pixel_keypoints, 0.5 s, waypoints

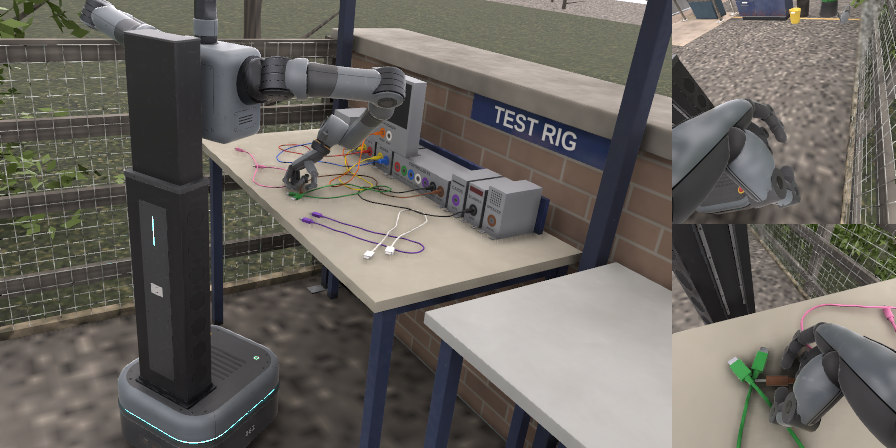R -109 -105 1972, 2 100 -6, -95 4 30, 13, tips 17 26 108, 26 67 109, 6 44 75, -13 40 67. L -623 -406 2199, -43 66 62, 37 -50 79, 18, tips 17 -22 108, 26 -71 109, 6 -44 74, -13 -41 66. Base. Camera 1568, 7 -91 -41

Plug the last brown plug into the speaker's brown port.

R464397502468453503461453501t500500500i501500500m500500500r500501499 L333287500326326498322329502t500500500i500500500m500500500r500500499 B500500500
